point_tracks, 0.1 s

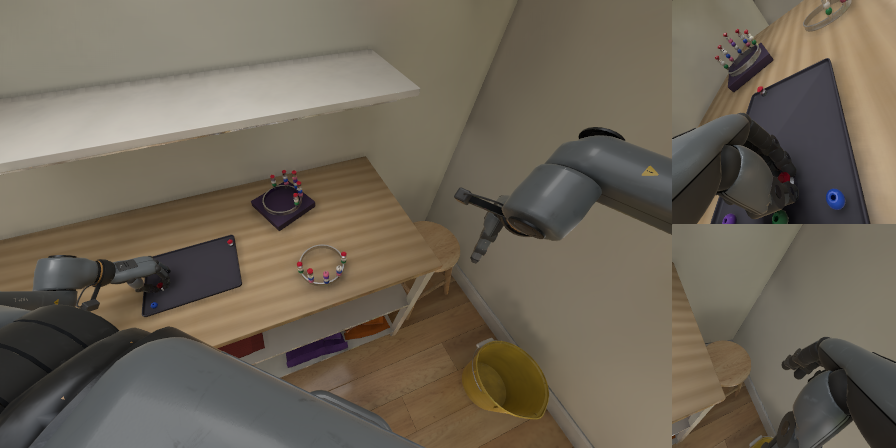R 306 25 526, 0 63 78, 61 -62 50, 96, tips 17 -13 122, 29 106 123, 6 107 125, -18 107 121. L -511 179 748, -1 64 77, -67 57 -48, 5, tips 16 -36 124, 25 -59 125, 6 -57 124, -13 -42 57. Camera 1500, 0 -63 -78
0: (518.3, 193.3, 0.433)
1: (475.9, 255.0, 0.497)
2: (494.2, 218.2, 0.555)
3: (0.017, -0.013, 0.122)
4: (0.029, 0.106, 0.123)
5: (0.006, 0.107, 0.125)
6: (-0.018, 0.107, 0.121)
10: (133.5, 263.4, 0.656)
11: (153.7, 288.0, 0.742)
12: (162.4, 282.0, 0.754)
13: (0.016, -0.036, 0.124)
14: (0.025, -0.059, 0.125)
15: (0.006, -0.057, 0.124)
16: (-0.013, -0.042, 0.057)

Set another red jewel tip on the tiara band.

0: (518.3, 193.3, 0.432)
1: (475.8, 254.9, 0.497)
2: (494.2, 218.1, 0.555)
10: (130.1, 259.9, 0.643)
11: (152.3, 284.4, 0.731)
12: (159.2, 279.6, 0.741)
13: (0.018, -0.049, 0.120)
14: (0.024, -0.051, 0.122)
15: (0.006, -0.052, 0.122)
16: (-0.013, -0.041, 0.058)
